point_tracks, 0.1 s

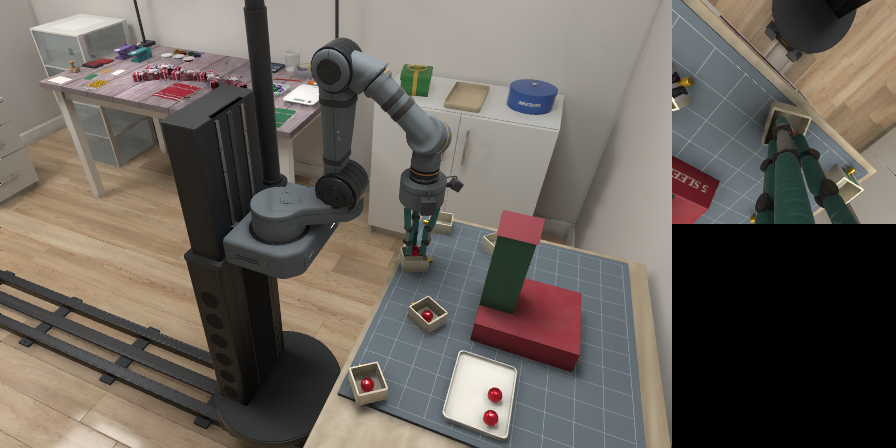R 193 55 1138, 1 79 61, -89 -27 37, 25. Base. Camera 804, 0 -79 -61
0: (419.2, 205.3, 1.065)
1: (423.0, 248.3, 1.130)
2: (405.5, 243.0, 1.146)
base: (0.000, 0.000, 0.000)

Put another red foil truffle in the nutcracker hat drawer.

0: (419.4, 210.9, 1.073)
1: (422.8, 253.1, 1.138)
2: (406.3, 248.0, 1.154)
